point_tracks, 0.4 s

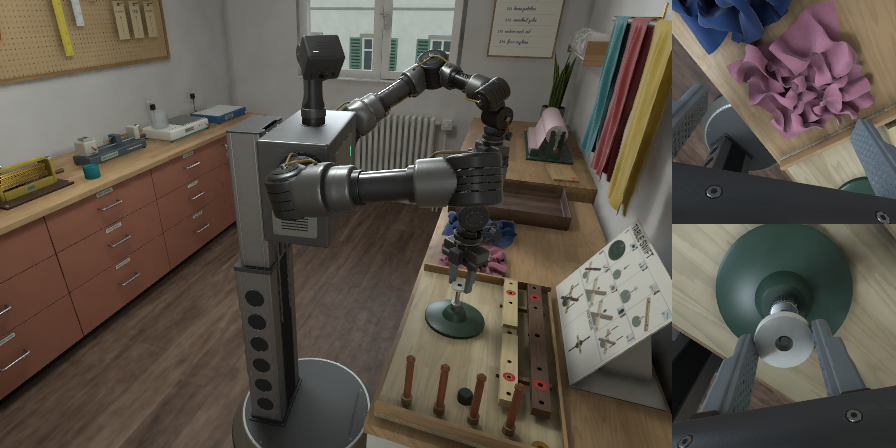R 329 158 1141, 0 89 45, 55 38 -74, 43. L 506 -152 1448, 0 89 45, 42 41 -81, 110. Base. Camera 789, 0 -89 -45
0: (465.7, 243.0, 1.086)
1: (450.5, 277.0, 1.164)
2: (468.6, 288.4, 1.117)
10: (491.5, 142.7, 1.394)
11: (499.9, 184.1, 1.396)
12: (472.5, 171.6, 1.501)
base: (0.000, 0.000, 0.000)

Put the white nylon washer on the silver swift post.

0: (464.0, 253.1, 1.099)
1: (450.4, 286.9, 1.173)
2: (465.4, 296.7, 1.134)
10: (491.5, 142.8, 1.394)
11: (499.9, 184.1, 1.396)
12: (472.5, 171.6, 1.501)
